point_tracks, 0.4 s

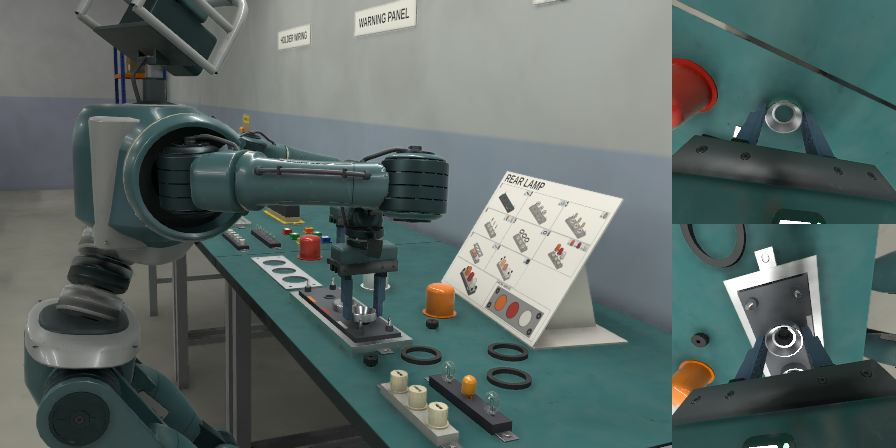R 48 154 1190, -2 98 19, -93 5 -37, 48. L 38 67 1804, -3 98 19, 85 -8 52, 48. Base. Camera 419, 2 -98 -19
0: (363.5, 243.7, 1.168)
1: (379.0, 307.5, 1.203)
2: (344.1, 311.3, 1.178)
10: (350.5, 204.0, 1.781)
11: (359.7, 246.5, 1.822)
12: (338.5, 249.0, 1.786)
base: (0.000, 0.000, 0.000)

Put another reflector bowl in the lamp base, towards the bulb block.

0: (363.7, 248.0, 1.170)
1: (378.6, 311.6, 1.205)
2: (344.9, 315.4, 1.180)
10: (350.6, 203.9, 1.781)
11: (359.3, 246.5, 1.821)
12: (339.0, 248.9, 1.786)
